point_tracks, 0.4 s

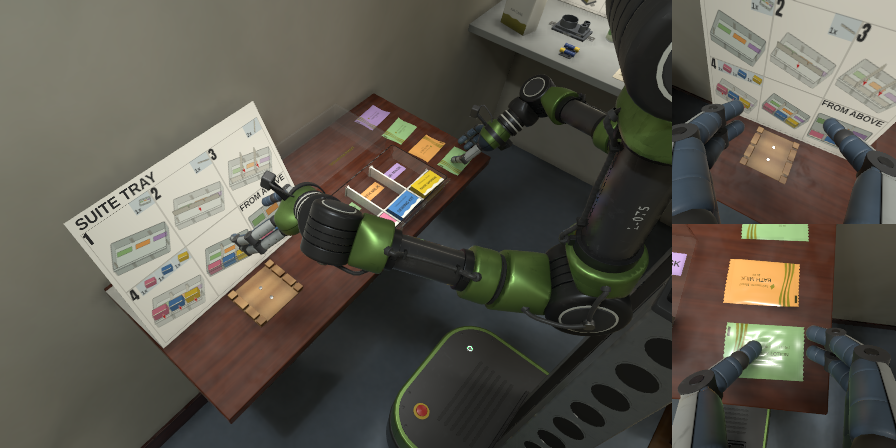R 325 -190 1267, -47 22 86, 51 -72 46, 46, tips 0 -32 145, 12 31 147, -12 31 147. L -141 -5 857, -72 16 67, 37 -73 58, 82, tips 0 50 145, 12 -49 146, -12 -49 147. Base. Camera 895, 2 -62 -79
0: (494.8, 132.3, 1.164)
1: (455.2, 158.0, 1.252)
2: (465.1, 141.5, 1.282)
3: (0.000, -0.032, 0.145)
4: (0.012, 0.031, 0.147)
5: (-0.012, 0.031, 0.147)
10: (300.9, 207.6, 0.776)
11: (267.8, 199.7, 0.886)
12: (240.6, 241.8, 0.827)
13: (0.000, 0.050, 0.145)
14: (0.012, -0.049, 0.146)
15: (-0.012, -0.049, 0.147)
base: (0.000, 0.000, 0.000)

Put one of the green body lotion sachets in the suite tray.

0: (494.5, 132.9, 1.166)
1: (456.0, 157.6, 1.256)
2: (464.0, 143.4, 1.281)
3: (0.000, -0.027, 0.145)
4: (0.012, 0.025, 0.147)
5: (-0.012, 0.026, 0.147)
10: (300.9, 207.4, 0.776)
11: (267.8, 199.6, 0.886)
12: (240.6, 241.6, 0.828)
